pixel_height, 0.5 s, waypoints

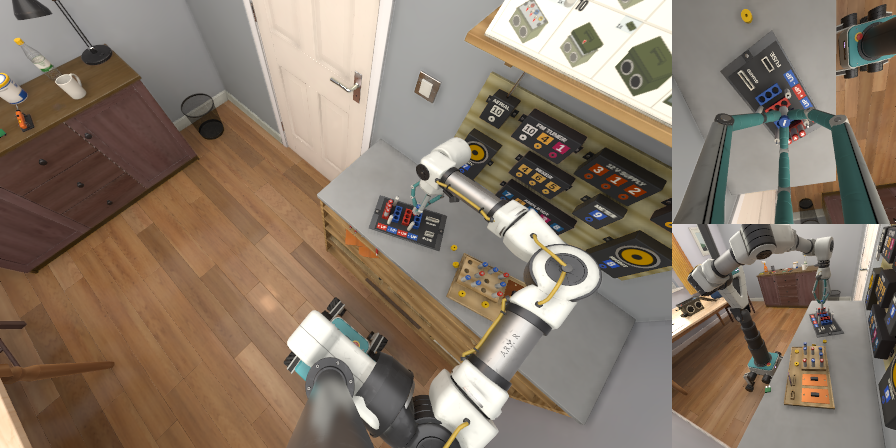R 300 872 449, -2 100 -2, -99 -2 -12, 12, tips 0 -12 198, 11 6 199, -11 7 199. Base. Camera 1045, 0 92 40, 100 0 0

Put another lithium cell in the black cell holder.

R400205103500511500488t500512496i482489492m518491492 B500500500
